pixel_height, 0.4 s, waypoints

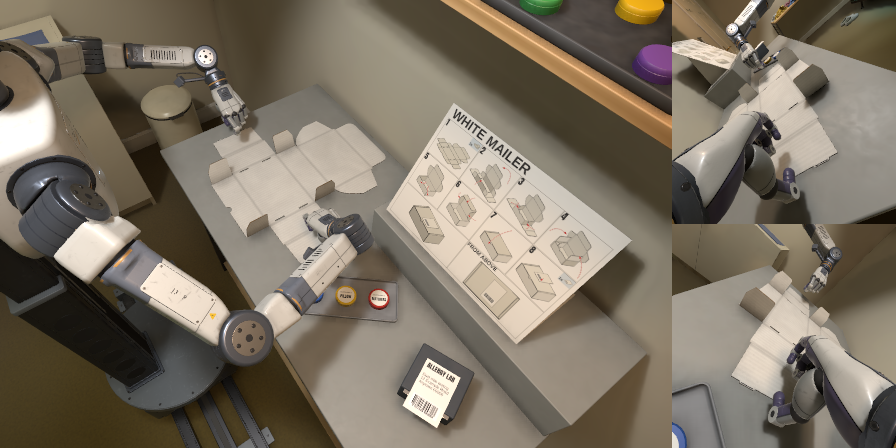R -47 961 611, -9 99 12, -56 -15 82, 30, tips 16 16 107, 16 78 108, 6 43 75, -10 41 66, -22 40 59. L -325 959 1017, 8 99 -12, -56 15 82, 30, tips 16 -16 107, 16 -78 108, 6 -44 74, -10 -40 66, -22 -39 59. Base. Camera 997, 0 82 57, 100 0 0

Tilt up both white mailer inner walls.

R318243021500500499500t500499499i500499500m500499499r500500500l500500500 L232133022501500500500t500500500i500500500m500500500l501500499 B500500500
